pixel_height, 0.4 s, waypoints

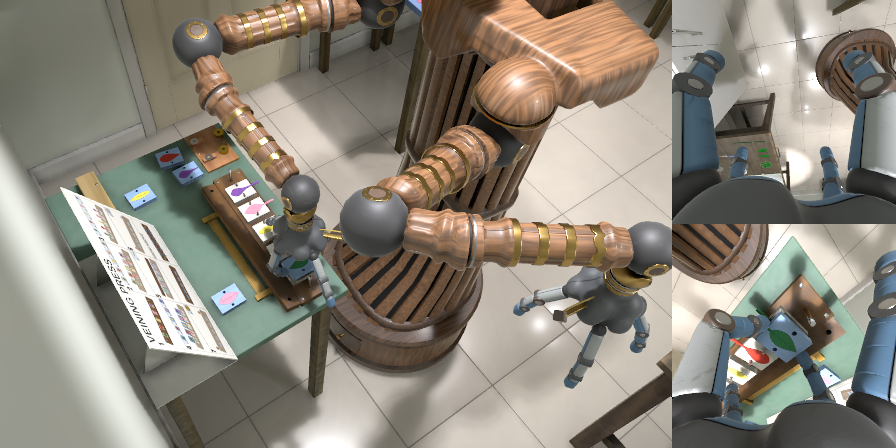R -19 1316 770, -1 100 0, -82 -1 -57, 64, tips 0 -42 179, 137 0 165, 0 42 179, -137 0 165. L 514 1039 483, 0 100 0, -95 0 32, 195, tips 0 110 179, 110 0 179, 0 -110 179, -110 0 179. Camera 1383, 5 83 56, 100 -6 0

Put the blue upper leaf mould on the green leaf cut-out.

R298263061500500500485t500503499i500500500m500496499r500500500 L577326345
